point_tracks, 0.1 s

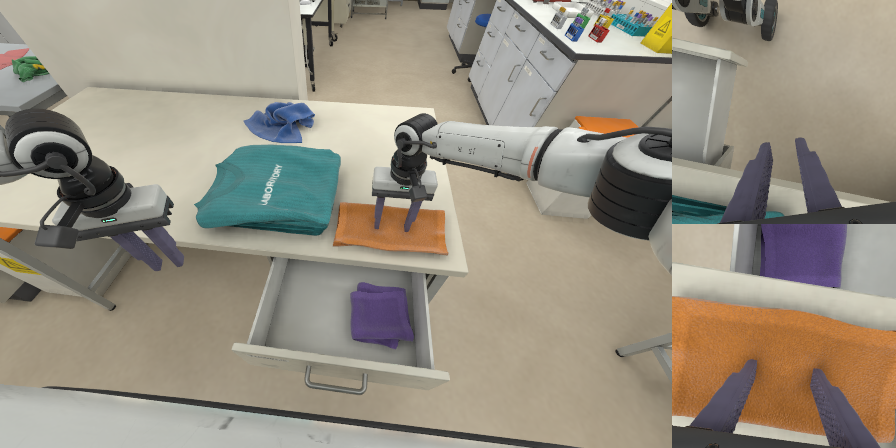R 144 1 672, 0 62 78, -99 -9 7, 65. L -322 70 498, 0 62 79, -97 19 -15, 28. Base. Head 6 52. Camera 1366, 0 -62 -78
0: (400.3, 189.7, 0.578)
1: (407.9, 224.9, 0.669)
2: (374.6, 221.9, 0.675)
10: (126.4, 220.1, 0.404)
11: (152.3, 262.3, 0.495)
12: (179.4, 257.0, 0.502)
base: (0.000, 0.000, 0.000)
head: (0.099, 0.901)

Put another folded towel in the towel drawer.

0: (400.2, 190.8, 0.580)
1: (407.8, 225.6, 0.671)
2: (374.6, 222.6, 0.677)
10: (126.6, 220.0, 0.404)
11: (152.3, 262.2, 0.495)
12: (179.4, 256.9, 0.502)
